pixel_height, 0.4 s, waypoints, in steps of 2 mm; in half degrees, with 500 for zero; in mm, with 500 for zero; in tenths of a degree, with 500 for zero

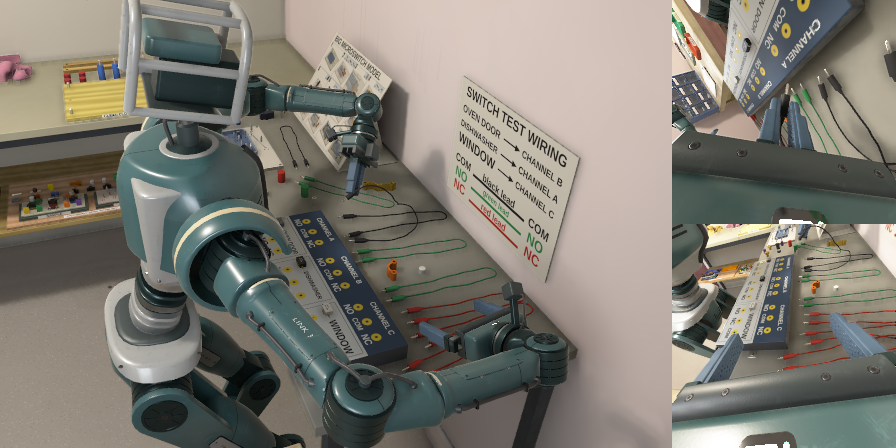R 226 759 822, -48 36 80, 86 0 51, 110. L 62 798 1302, -18 70 -69, 54 66 53, 11. Base. Camera 1750, 2 57 82, 100 -3 0

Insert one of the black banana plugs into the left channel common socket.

R452316496 L327201465489535421490 B500500500
